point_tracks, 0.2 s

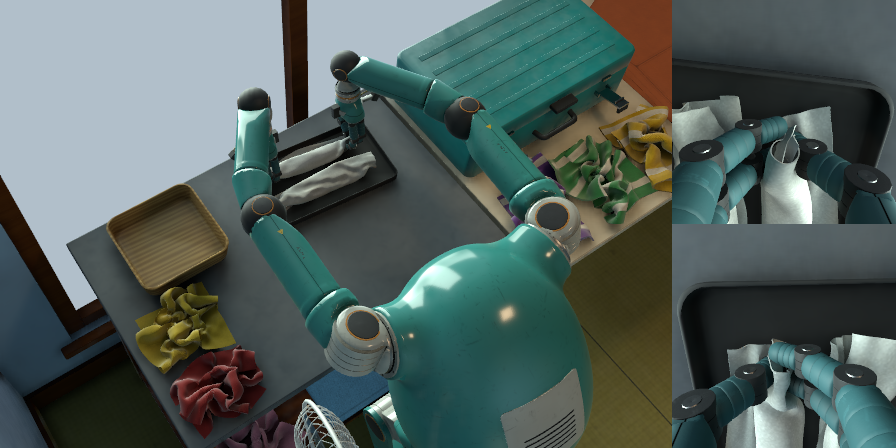R 39 -207 2072, 7 65 76, 51 63 -59, 0, tips 0 -9 146, 12 -2 146, -12 4 147. L -164 -112 2006, 7 65 76, -51 -63 58, 0, tips 0 6 147, 12 -6 148, -12 -5 148. Base. Camera 2466, 2 -52 -85
0: (347.9, 103.3, 1.981)
1: (348.7, 137.5, 2.078)
2: (352.9, 142.1, 2.067)
3: (0.000, -0.009, 0.146)
4: (0.012, -0.002, 0.146)
5: (-0.012, 0.004, 0.147)
10: (260.2, 140.3, 1.916)
11: (264.9, 173.9, 2.012)
12: (268.8, 178.9, 2.001)
13: (0.000, 0.006, 0.147)
14: (0.012, -0.006, 0.148)
15: (-0.012, -0.005, 0.148)
base: (0.000, 0.000, 0.000)

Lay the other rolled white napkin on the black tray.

0: (347.5, 102.5, 1.983)
1: (347.8, 136.3, 2.081)
2: (352.0, 141.0, 2.070)
3: (0.000, 0.012, 0.134)
4: (0.012, -0.016, 0.138)
5: (-0.012, -0.014, 0.138)
10: (259.4, 139.3, 1.917)
11: (263.9, 172.4, 2.015)
12: (267.8, 177.4, 2.004)
13: (0.000, -0.019, 0.132)
14: (0.012, 0.012, 0.138)
15: (-0.012, 0.014, 0.138)
